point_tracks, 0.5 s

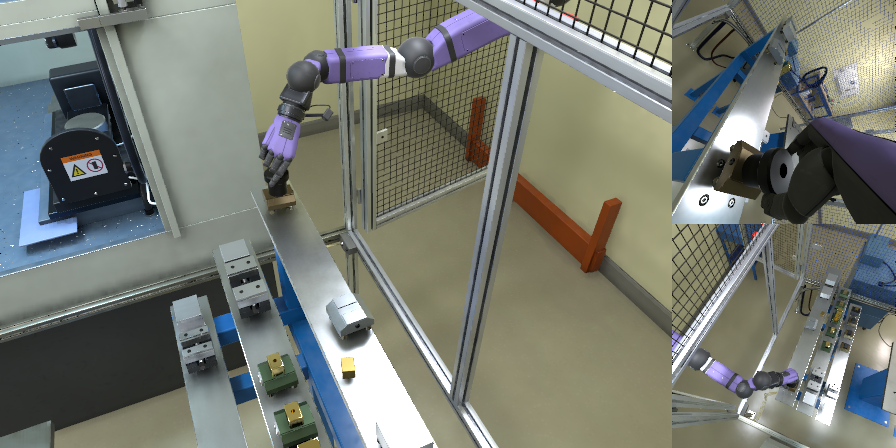R -146 -119 1272, -41 68 61, -2 66 -75, 28, tips 16 12 123, 14 79 123, 7 32 70, -8 29 64, -17 31 57. Base. Camera 1006, -5 -75 -65
0: (291.9, 134.0, 1.199)
1: (274.9, 167.3, 1.290)
2: (272.8, 179.3, 1.254)
3: (0.016, 0.012, 0.123)
4: (0.014, 0.079, 0.123)
5: (0.007, 0.032, 0.070)
6: (-0.008, 0.029, 0.064)
7: (-0.017, 0.031, 0.057)
base: (0.000, 0.000, 0.000)

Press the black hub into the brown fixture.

0: (291.5, 133.0, 1.197)
1: (274.2, 168.3, 1.283)
2: (272.7, 176.6, 1.258)
3: (0.014, 0.047, 0.112)
4: (0.020, 0.041, 0.113)
6: (-0.008, 0.029, 0.063)
7: (-0.016, 0.031, 0.058)
